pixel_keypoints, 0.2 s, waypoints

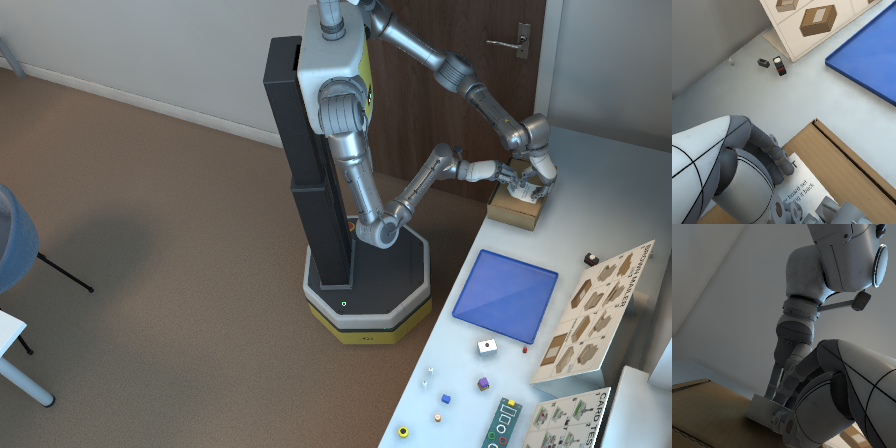R 570 -140 2143, 82 43 38, 50 -21 -84, 1, tips 18 45 130, 24 61 133, 7 64 133, -11 69 131. L 623 -113 2126, -23 47 85, -77 -62 14, 30, tips 15 -28 134, 25 -75 135, 7 -73 135, -11 -75 131. Base. Camera 2587, -15 -59 -79

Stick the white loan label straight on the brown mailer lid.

R650410494668438503676435500t499502500i500499500m500501501r500495500 L709419503682439503698457503t500500500i500499500m501486505r500500501 B500500500
